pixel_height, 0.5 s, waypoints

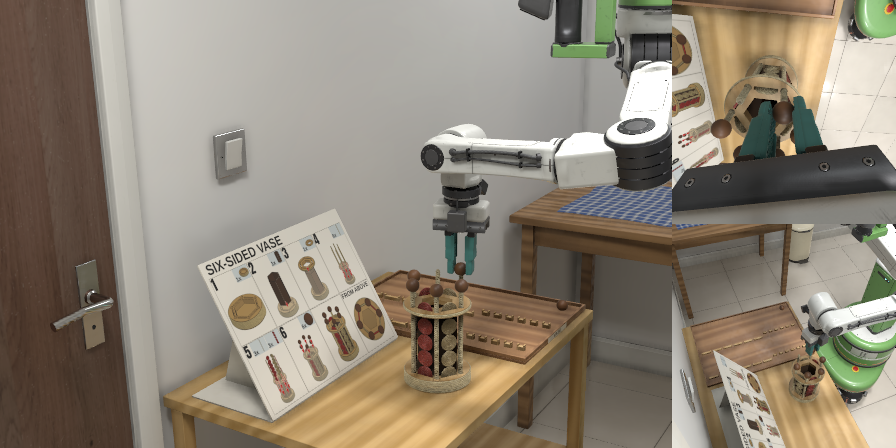R 211 556 1597, 0 100 0, 94 0 -34, 23. Base. Camera 774, -1 28 96, 100 3 0

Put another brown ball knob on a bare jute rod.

R460272205500501500498 B500500500
